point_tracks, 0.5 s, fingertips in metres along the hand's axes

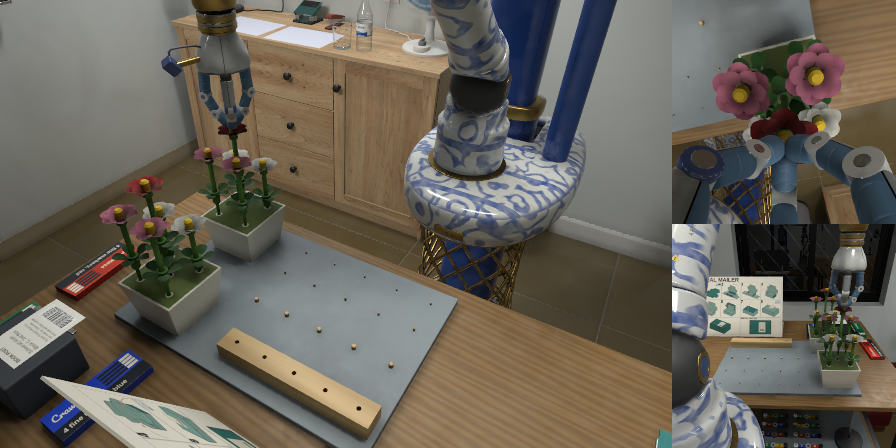R -181 -181 847, 1 80 60, -25 -58 77, 1, tips 0 -8 145, 8 5 145, -7 4 145. Base. Camera 1426, -1 -80 -60
0: (220.2, 48.1, 0.775)
1: (230.9, 120.9, 0.839)
2: (229.9, 115.9, 0.855)
3 thumb: (0.000, -0.008, 0.145)
4 index: (0.008, 0.005, 0.145)
5 middle: (-0.007, 0.004, 0.145)
base: (0.000, 0.000, 0.000)

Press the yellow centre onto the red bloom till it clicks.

0: (219.3, 46.7, 0.774)
1: (230.0, 119.6, 0.838)
2: (229.1, 114.7, 0.854)
3 thumb: (0.000, -0.005, 0.144)
4 index: (0.003, 0.002, 0.143)
5 middle: (-0.002, 0.001, 0.142)
